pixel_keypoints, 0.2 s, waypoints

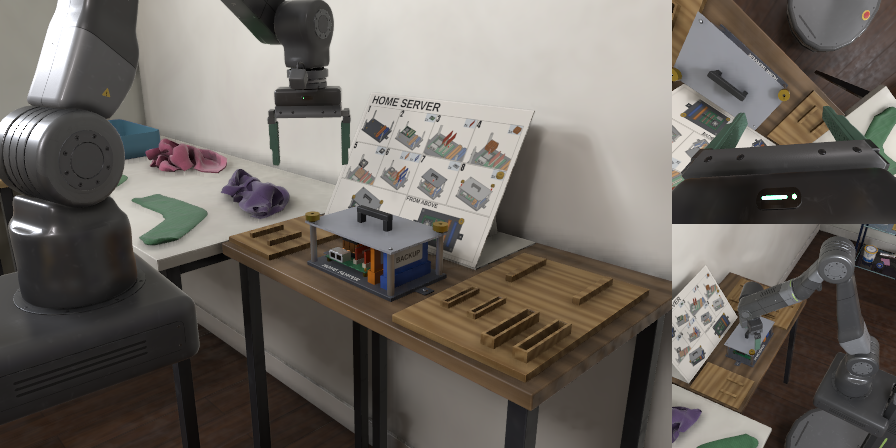R -45 -117 1093, 2 95 32, -100 1 5, 110. Base. Camera 446, -2 -95 -32

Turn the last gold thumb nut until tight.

done
